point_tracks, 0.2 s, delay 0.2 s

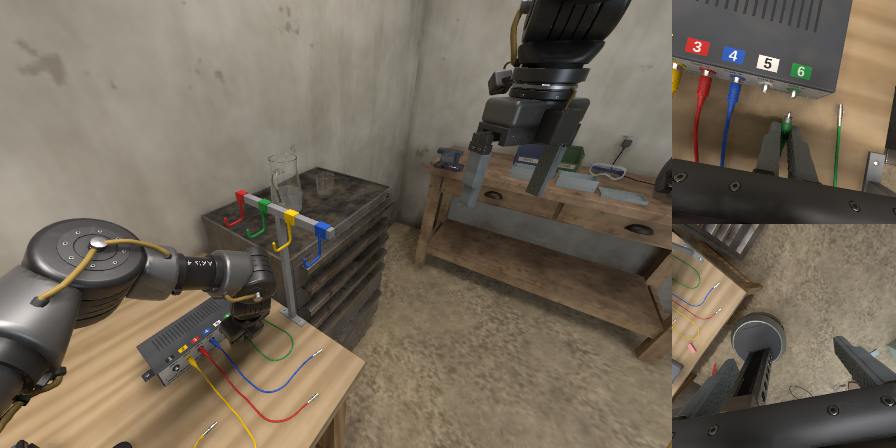R 239 -46 370, 0 85 53, 96 -15 25, 110. L -243 287 682, -31 66 68, 60 -42 68, 10. Base. Camera 636, 0 -85 -53
0: (537.9, 97.5, 0.307)
1: (465.0, 196.3, 0.354)
2: (538.0, 185.3, 0.386)
10: (245.8, 313.1, 0.600)
11: (247.0, 328.6, 0.692)
12: (237.5, 336.6, 0.672)
base: (0.000, 0.000, 0.000)

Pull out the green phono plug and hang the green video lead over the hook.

0: (539.3, 97.3, 0.306)
1: (465.9, 196.4, 0.353)
2: (539.0, 185.4, 0.385)
10: (242.8, 310.4, 0.590)
11: (244.8, 326.6, 0.682)
12: (238.3, 332.1, 0.668)
